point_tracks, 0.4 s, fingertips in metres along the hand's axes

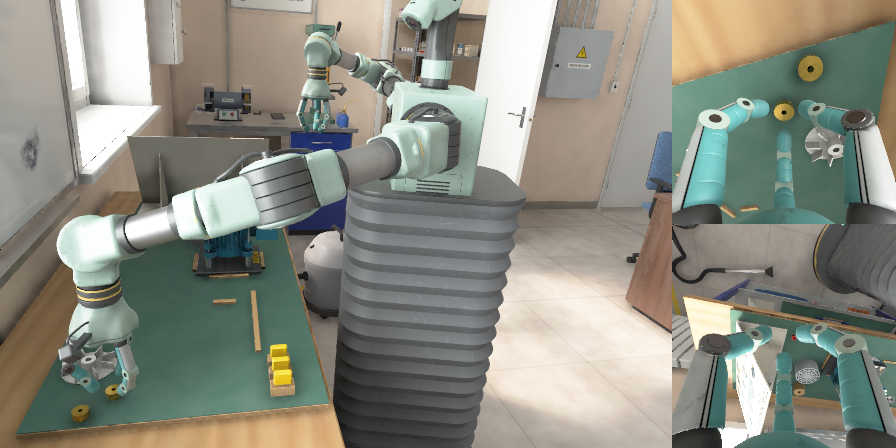R -68 -309 1513, -6 93 36, -11 35 -93, 31, tips 0 -23 147, 20 12 146, -20 12 147. L -360 250 760, -6 93 36, -89 11 -44, 37, tips 0 26 146, 23 -14 146, -23 -13 147. Base. Camera 576, 6 -93 -36
0: (315.6, 87.6, 1.470)
1: (315.0, 125.1, 1.537)
2: (312.5, 127.6, 1.489)
3 thumb: (0.000, -0.023, 0.147)
4 index: (0.020, 0.012, 0.146)
5 middle: (-0.020, 0.012, 0.147)
10: (102.2, 314.4, 0.717)
11: (91.4, 383.3, 0.748)
12: (130.1, 374.2, 0.772)
13 thumb: (0.000, 0.026, 0.146)
14 index: (0.023, -0.014, 0.146)
15 middle: (-0.023, -0.013, 0.147)
base: (0.000, 0.000, 0.000)

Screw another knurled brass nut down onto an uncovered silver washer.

0: (315.5, 87.6, 1.470)
1: (315.0, 125.1, 1.537)
2: (312.5, 127.6, 1.489)
10: (103.6, 324.6, 0.724)
11: (92.7, 392.4, 0.755)
12: (131.1, 383.2, 0.779)
13 thumb: (0.000, 0.025, 0.146)
14 index: (0.022, -0.014, 0.147)
15 middle: (-0.023, -0.013, 0.146)
